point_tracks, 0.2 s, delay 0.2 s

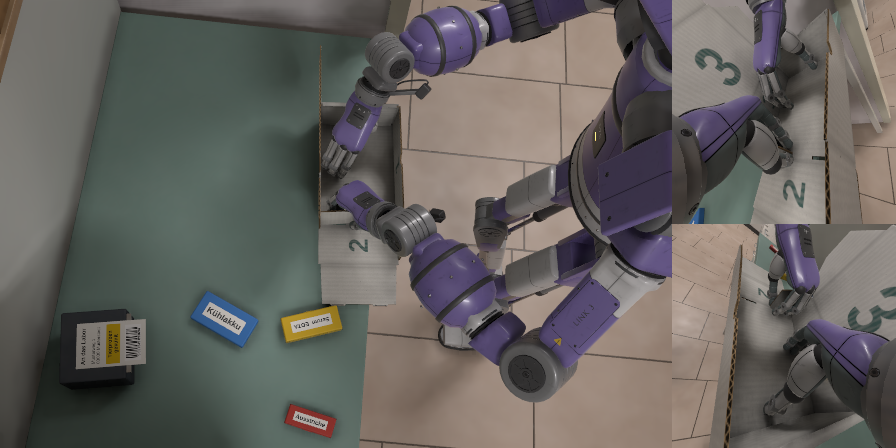R 31 -141 1480, -12 32 94, -50 80 -33, 89, tips 14 -6 124, 21 98 125, 5 97 125, -13 99 122. L 27 -16 1431, -25 34 90, 53 83 -16, 7, tips 12 -29 123, 21 -50 125, 2 -52 125, -13 -58 125. Base. Camera 1354, 6 -34 -94
0: (360.5, 124.2, 1.367)
1: (364.4, 130.0, 1.498)
2: (337.2, 172.6, 1.462)
3: (0.014, -0.006, 0.124)
4: (0.021, 0.098, 0.125)
5: (0.005, 0.097, 0.125)
6: (-0.013, 0.099, 0.122)
10: (367.6, 190.3, 1.323)
11: (352.9, 220.4, 1.429)
12: (345.2, 208.4, 1.434)
13: (0.012, -0.029, 0.123)
14: (0.021, -0.050, 0.125)
15: (0.002, -0.052, 0.125)
16: (-0.013, -0.058, 0.125)
base: (0.000, 0.000, 0.000)

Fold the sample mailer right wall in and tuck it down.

0: (359.9, 126.3, 1.377)
1: (364.7, 131.2, 1.508)
2: (337.6, 173.9, 1.473)
3: (0.016, -0.003, 0.125)
4: (0.021, 0.099, 0.125)
5: (0.003, 0.102, 0.126)
10: (382.9, 182.3, 1.247)
11: (380.7, 226.1, 1.351)
12: (345.6, 194.6, 1.358)
13: (0.016, 0.000, 0.124)
14: (0.021, -0.083, 0.125)
15: (0.002, -0.084, 0.125)
16: (-0.012, -0.081, 0.121)
